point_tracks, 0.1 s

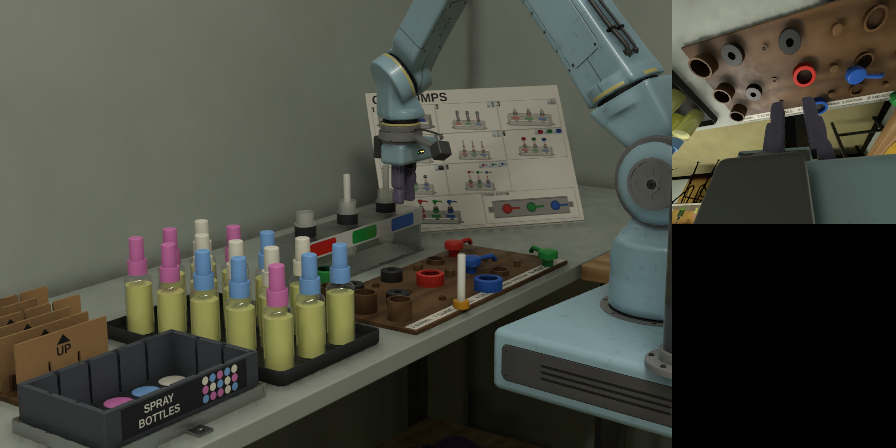R 103 -46 1795, 1 97 23, 62 -19 76, 19. Base. Camera 1298, -2 -97 -22
0: (399.7, 120.1, 1.767)
1: (392.4, 196.5, 1.780)
2: (406.4, 192.4, 1.810)
base: (0.000, 0.000, 0.000)

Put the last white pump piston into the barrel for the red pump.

0: (419.6, 128.5, 1.725)
1: (412.3, 206.9, 1.738)
2: (426.3, 202.5, 1.767)
